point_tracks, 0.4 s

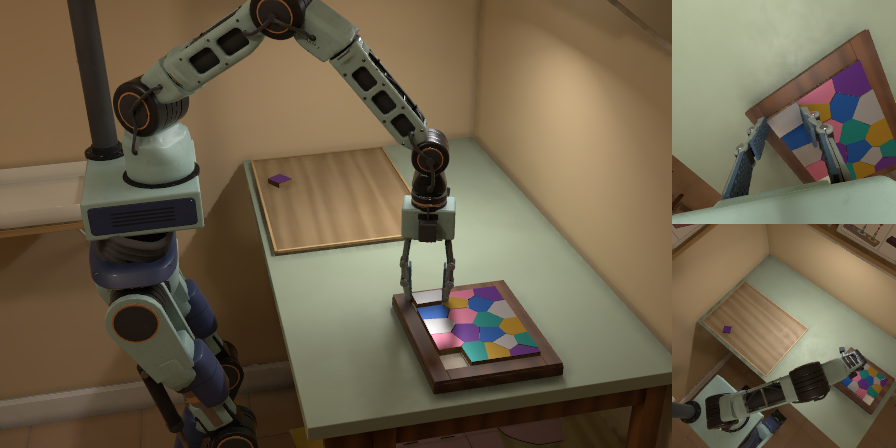R 172 122 1579, 3 88 47, 99 4 -14, 57. Base. Camera 907, -3 -88 -47
0: (427.3, 231.9, 1.523)
1: (405.6, 286.5, 1.584)
2: (446.3, 288.5, 1.574)
base: (0.000, 0.000, 0.000)

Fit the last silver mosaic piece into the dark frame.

0: (428.2, 233.3, 1.522)
1: (407.7, 287.9, 1.583)
2: (446.0, 289.8, 1.574)
